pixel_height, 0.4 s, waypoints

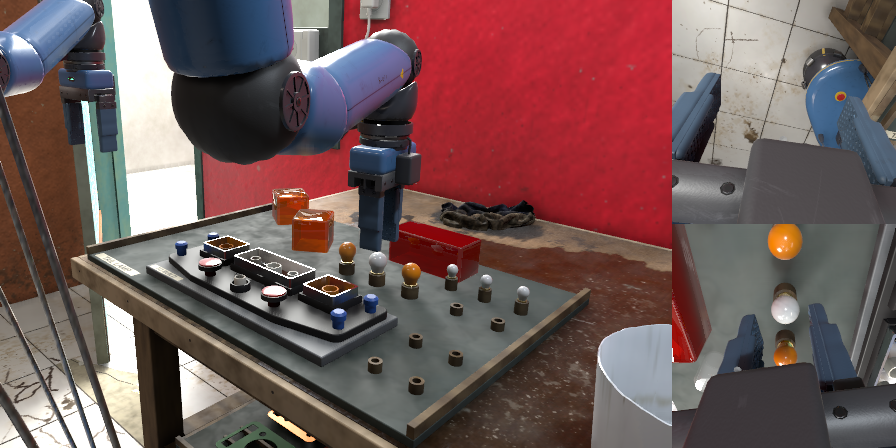R 65 241 715, 0 100 0, -54 0 -84, 38. L -428 175 1002, 0 100 0, 79 0 -61, 94. Base. Camera 320, 1 30 95, 100 -3 0

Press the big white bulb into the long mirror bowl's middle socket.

R377258047500500500500 L091140145 B500500500
